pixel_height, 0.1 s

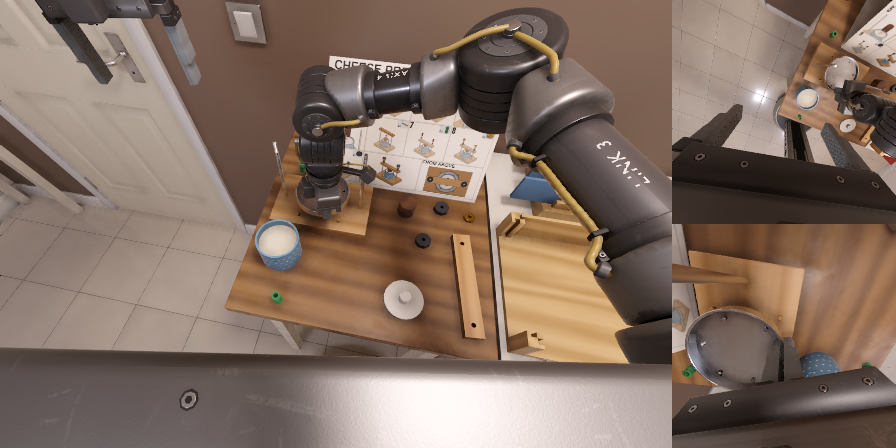R -21 560 374, 0 100 -1, 17 -1 -99, 3. L -248 225 369, 0 100 0, 100 0 -2, 110. Base. Camera 641, 0 85 52, 100 0 0

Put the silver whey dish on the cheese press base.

R325213073500500500497 L146071417 B500500500
